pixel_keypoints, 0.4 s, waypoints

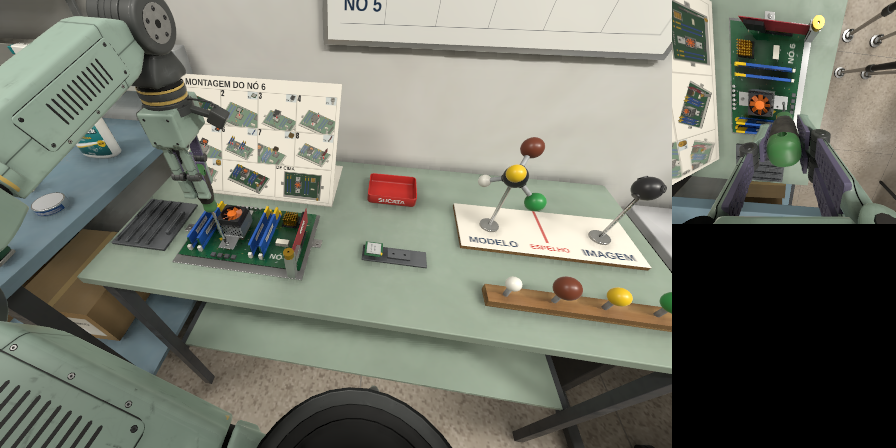R -249 -77 532, 0 70 71, -6 71 -70, 32. Base. Head 9 46. Camera 529, 0 -70 -72

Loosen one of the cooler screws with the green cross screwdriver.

R340347509377432493355446522 B500500500
